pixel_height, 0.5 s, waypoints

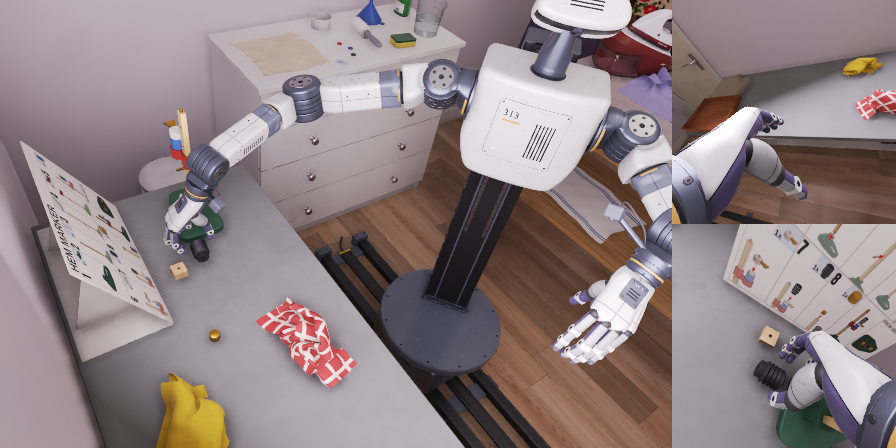R -245 942 850, 23 97 11, -87 26 -43, 54, tips 15 12 125, 24 81 126, 6 82 125, -10 40 66, -21 39 60. L 480 703 506, -29 94 17, 50 0 87, 96, tips 15 12 123, 21 -106 124, 4 -106 125, -13 -107 122, -28 -104 102. Base. Camera 991, 7 70 71, 99 -10 0

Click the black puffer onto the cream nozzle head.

R197246026500500500488t500506500i500493500m500493500r500500500l500500500 L568322287 B500500500
